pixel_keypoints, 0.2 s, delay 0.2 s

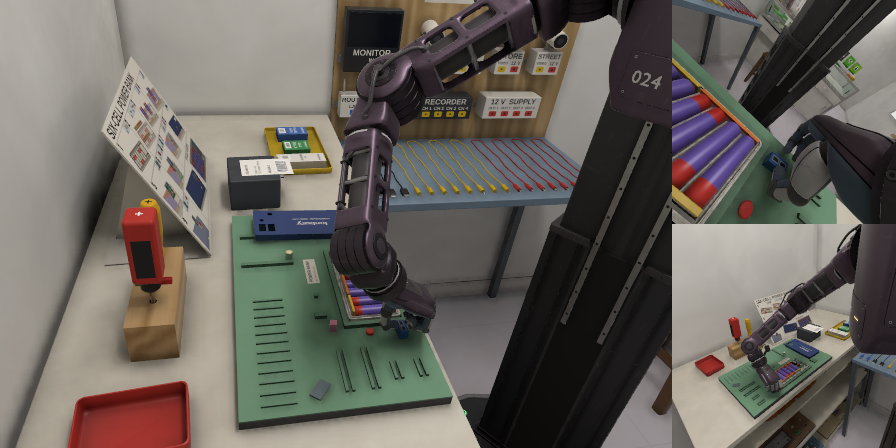R 109 166 800, -7 83 55, 97 -8 24, 11, tips 14 23 90, 14 56 92, 6 36 62, -8 34 55, -18 33 50. Base. Camera 603, 7 -83 -55

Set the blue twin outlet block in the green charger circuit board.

R579569503559657503574654502t500500500i501491500m500500500r500500500l500499499 B500500500
